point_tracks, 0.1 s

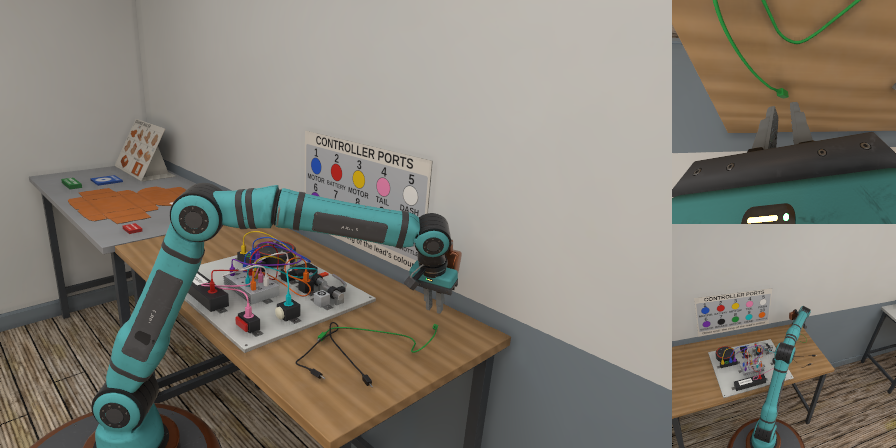R 255 213 1344, 13 83 54, -83 -20 52, 19. Base. Camera 725, 3 -94 -33
0: (432.2, 268.7, 1.279)
1: (440.5, 307.3, 1.334)
2: (426.6, 303.0, 1.354)
base: (0.000, 0.000, 0.000)

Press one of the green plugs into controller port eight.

0: (438.5, 272.7, 1.273)
1: (443.5, 309.3, 1.337)
2: (428.4, 306.8, 1.347)
